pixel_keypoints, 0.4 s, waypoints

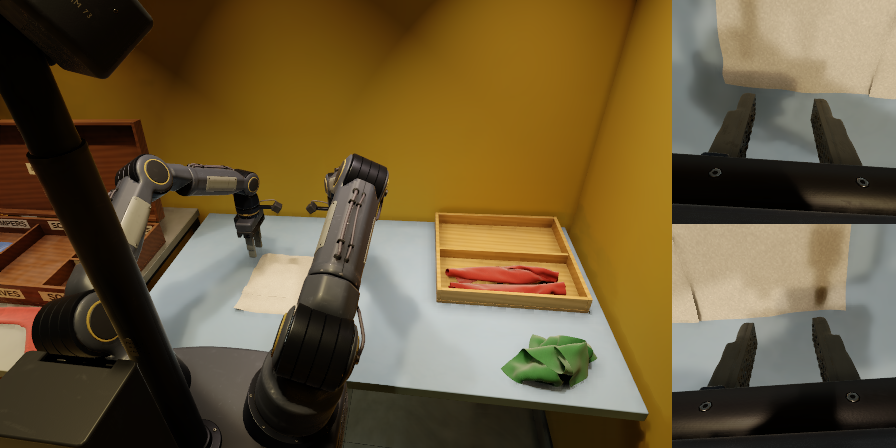R 22 85 1270, 5 86 51, 18 -51 84, 44. L -246 75 1319, 6 86 51, -17 52 -84, 44. Base. Camera 1634, -7 -83 -56

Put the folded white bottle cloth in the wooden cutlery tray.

R505496530506555535510536532 L418491529422546536427530528 B500500500
